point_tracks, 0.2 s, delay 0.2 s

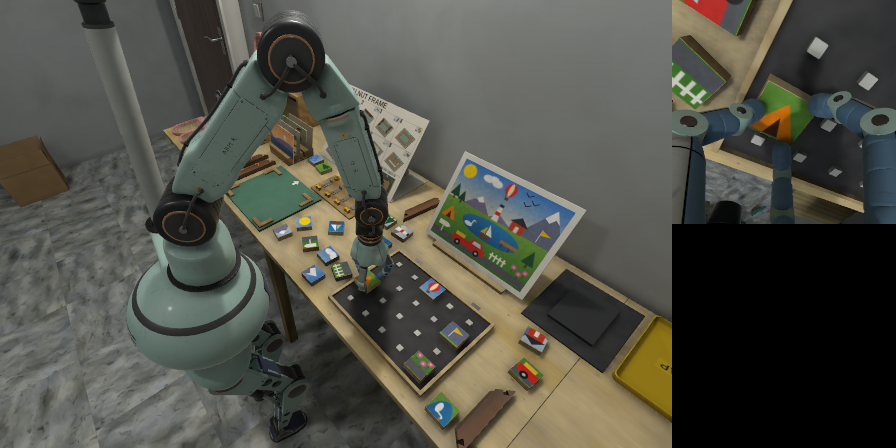R 87 142 936, 4 73 68, 61 52 -59, 43, tips 0 -27 146, 28 14 146, -28 14 146. Base. Camera 805, -4 -73 -69
0: (368.7, 245.4, 0.854)
1: (359.7, 268.9, 0.955)
2: (375.5, 283.4, 0.917)
3: (0.000, -0.027, 0.146)
4: (0.028, 0.014, 0.146)
5: (-0.028, 0.014, 0.146)
base: (0.000, 0.000, 0.000)

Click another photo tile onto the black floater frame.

0: (368.6, 249.0, 0.862)
1: (361.6, 273.5, 0.959)
2: (373.5, 284.7, 0.930)
3: (0.000, -0.022, 0.144)
4: (0.017, 0.010, 0.143)
5: (-0.016, 0.009, 0.143)
